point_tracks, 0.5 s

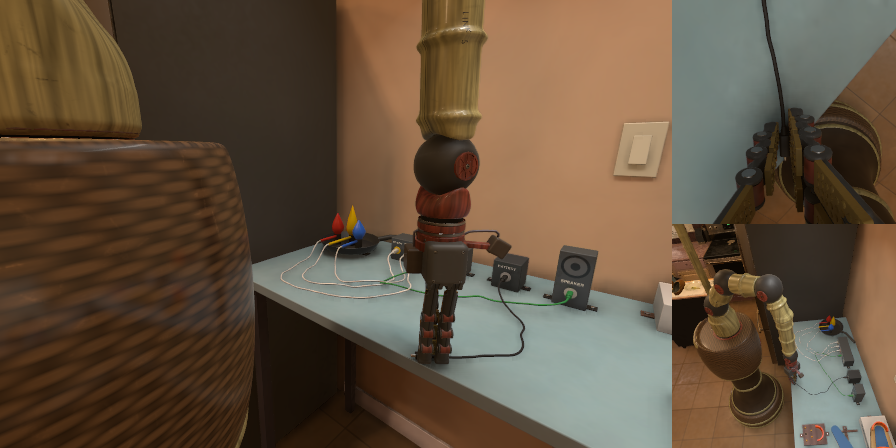R 147 190 484, 1 97 24, -5 24 -97, 9. Base. Camera 322, 0 -97 -24
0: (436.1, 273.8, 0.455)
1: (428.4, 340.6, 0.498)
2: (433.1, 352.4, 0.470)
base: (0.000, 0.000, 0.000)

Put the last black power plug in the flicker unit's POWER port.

0: (436.6, 268.7, 0.455)
1: (429.6, 337.7, 0.494)
2: (432.8, 345.6, 0.474)
